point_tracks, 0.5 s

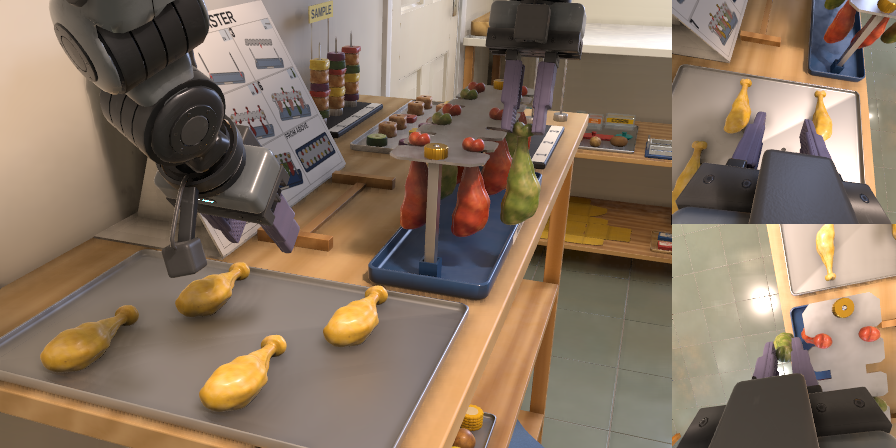R 201 -109 858, -13 99 4, -93 -13 34, 21. L -71 5 757, 25 44 86, 92 16 -35, 45. Base. Camera 397, 0 -93 -36
0: (538.3, 8.1, 0.852)
1: (542.3, 122.4, 0.851)
2: (503.7, 119.0, 0.865)
10: (210.1, 165.0, 0.653)
11: (290.8, 234.4, 0.745)
12: (229.4, 223.0, 0.768)
base: (0.000, 0.000, 0.000)

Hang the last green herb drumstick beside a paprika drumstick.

0: (541.6, 11.0, 0.934)
1: (543.2, 115.2, 0.933)
2: (512.1, 112.5, 0.945)
10: (102.8, 147.0, 0.698)
11: (155.5, 270.7, 0.743)
12: (97.7, 259.8, 0.766)
